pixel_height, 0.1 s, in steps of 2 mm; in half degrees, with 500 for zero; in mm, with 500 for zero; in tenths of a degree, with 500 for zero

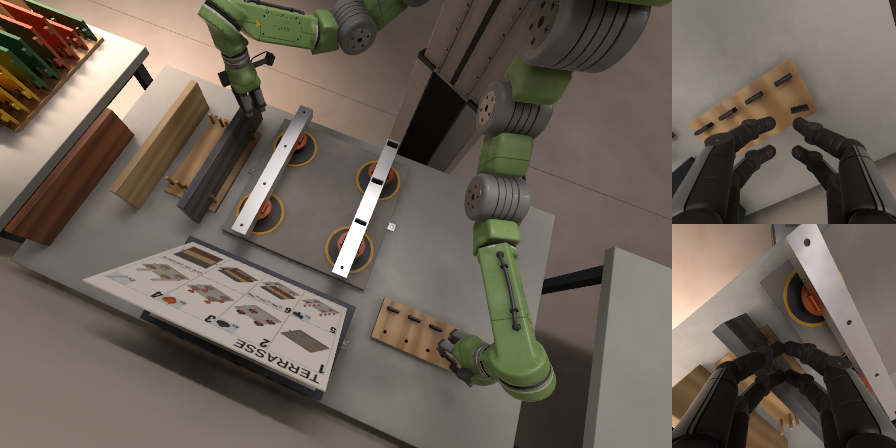R -188 724 586, 5 100 -8, 54 -9 -83, 0, tips 19 -6 146, 18 7 146, -18 7 146, -18 -6 146. L 321 774 -45, 0 100 1, 58 1 -82, 18, tips 19 17 146, 18 -17 147, -18 -17 146, -18 17 147. Base. Camera 1691, 5 94 33, 100 -6 0

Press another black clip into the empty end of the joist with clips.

R251108483500500500501t500503499i500496498m500497499r500503499 L455356457500482500501t500501500i500500500m500500500r500500500 B500500500
